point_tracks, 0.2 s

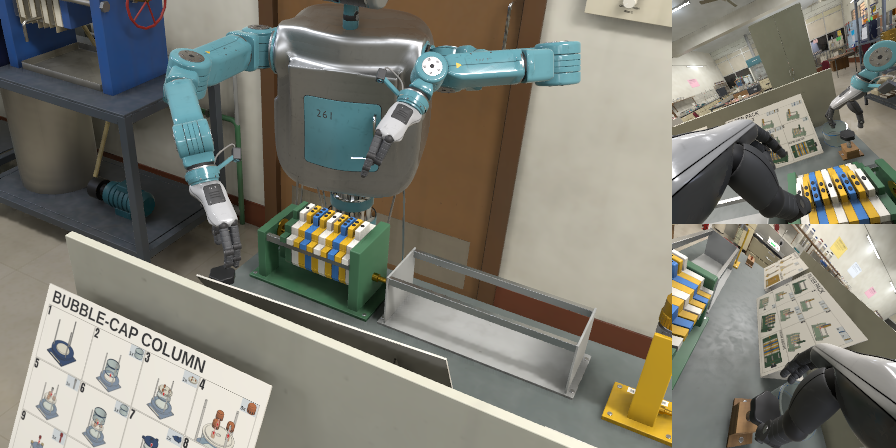R -215 50 1423, -2 84 54, 44 49 -75, 70, tips 15 4 125, 21 89 126, 4 89 125. L 66 -117 1456, -43 80 42, 23 -36 91, 42, tips 15 -8 124, 15 -85 126, 6 -43 74. Base. Camera 961, 2 -85 -53
0: (220.1, 195.6, 1.358)
1: (216.9, 237.2, 1.457)
2: (231.9, 261.2, 1.388)
3: (0.015, 0.004, 0.125)
4: (0.021, 0.089, 0.126)
5: (0.004, 0.089, 0.125)
10: (396.2, 112.2, 1.405)
11: (371.1, 159.9, 1.484)
12: (365.4, 168.7, 1.428)
13: (0.015, -0.008, 0.124)
14: (0.015, -0.085, 0.126)
15: (0.006, -0.043, 0.074)
base: (0.000, 0.000, 0.000)

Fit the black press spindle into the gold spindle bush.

0: (218.9, 203.6, 1.363)
1: (215.7, 244.8, 1.461)
2: (230.6, 269.0, 1.392)
10: (396.4, 112.2, 1.405)
11: (371.3, 159.9, 1.484)
12: (365.5, 168.8, 1.428)
13: (0.016, -0.007, 0.124)
15: (0.006, -0.044, 0.073)
